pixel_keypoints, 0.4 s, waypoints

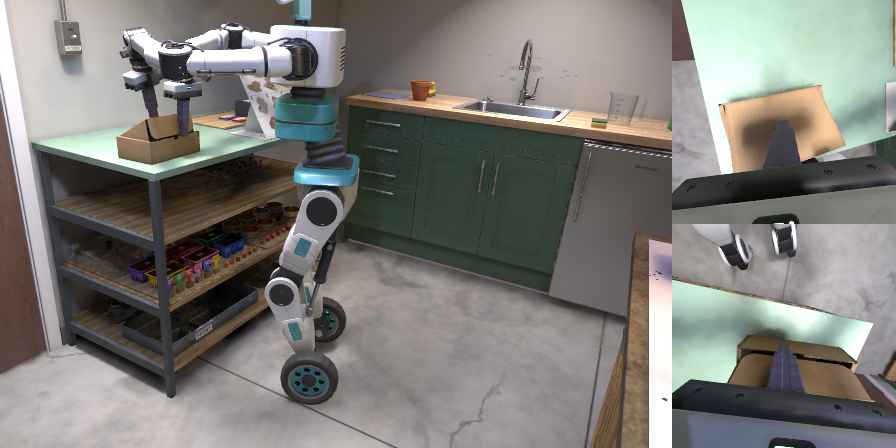R -511 -306 1717, -12 91 39, -44 30 -84, 0. L -603 -354 1704, -1 78 62, 48 -54 69, 0. Base. Camera 1307, 5 -93 -37

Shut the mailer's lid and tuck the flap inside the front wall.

R349309498349361500345364500 L313298503323348502319351502 B500500500
